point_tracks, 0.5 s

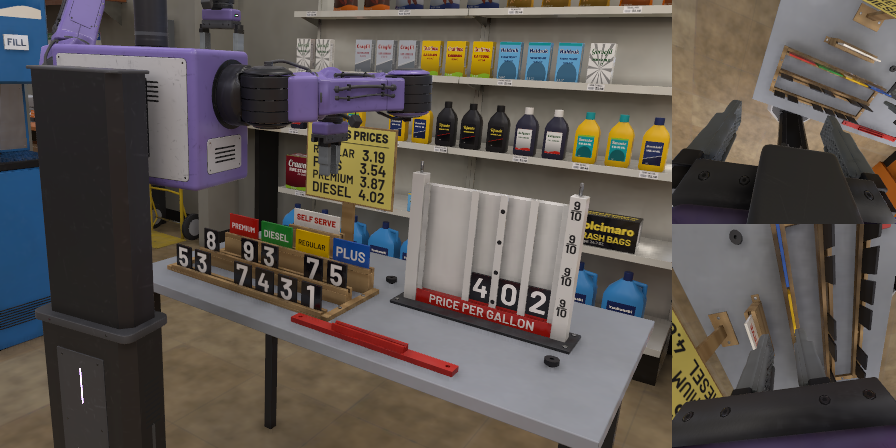R -18 -139 1528, -4 97 26, -58 19 -80, 26. L -312 -456 1625, -4 96 26, 91 15 -39, 94. Base. Camera 558, 4 -96 -26
0: (329.5, 121.6, 1.498)
1: (333.1, 167.8, 1.547)
2: (322.5, 169.9, 1.510)
10: (220.3, 9.4, 1.594)
11: (238.3, 56.7, 1.603)
12: (203.6, 55.2, 1.648)
base: (0.000, 0.000, 0.000)

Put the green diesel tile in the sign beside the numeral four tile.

0: (288.5, 147.5, 1.575)
1: (293.1, 190.6, 1.625)
2: (282.1, 193.2, 1.588)
10: (220.3, 9.4, 1.594)
11: (238.3, 56.7, 1.603)
12: (203.5, 55.2, 1.648)
